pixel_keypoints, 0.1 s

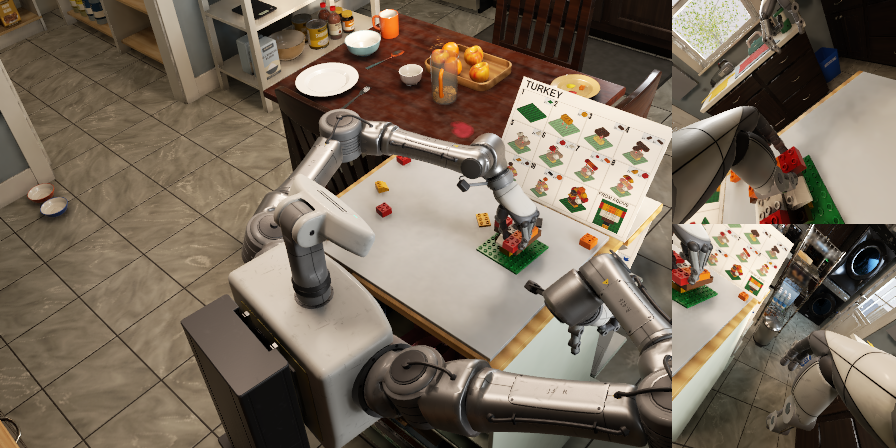R 501 219 1371, 11 73 67, 80 -47 38, 74, tips 11 6 134, 25 96 135, 7 96 135, -11 43 71. L 431 40 1669, 11 73 67, -66 -45 60, 18, tips 15 -26 134, 16 -71 136, 7 -48 68, -12 -47 60. Base. Camera 1291, -11 -73 -67

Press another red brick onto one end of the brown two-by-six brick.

R758603500733683499766643501t500500500i500500500m500499500r500500500 L679466499669516500684529498t500501500i500501500m500501500r500501500 B500500500
